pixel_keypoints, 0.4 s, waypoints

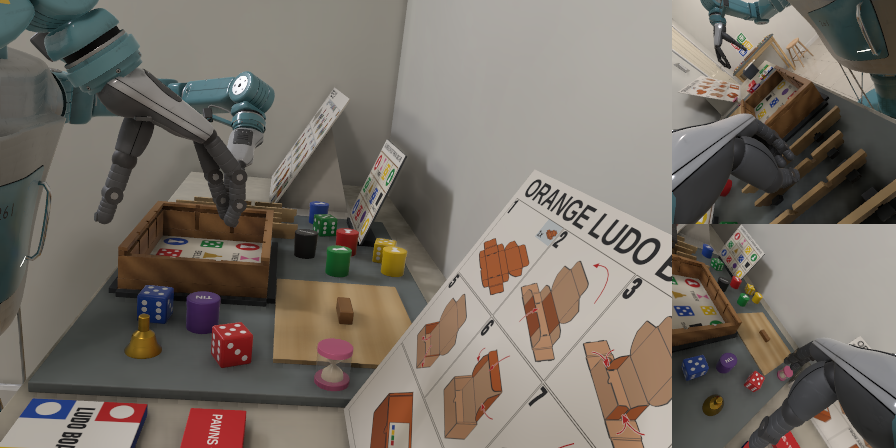R -163 -13 601, -10 96 26, 91 -2 42, 96, tips 15 -12 123, 21 106 124, 4 106 125. L -193 -43 1158, -11 96 26, -8 -27 96, 13, tips 15 -33 125, 21 -61 126, 4 -61 125. Base. Camera 347, 10 -96 -26

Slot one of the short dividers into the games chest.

L402391506398482503397487507t500500500i500500500m500500500 B500500500
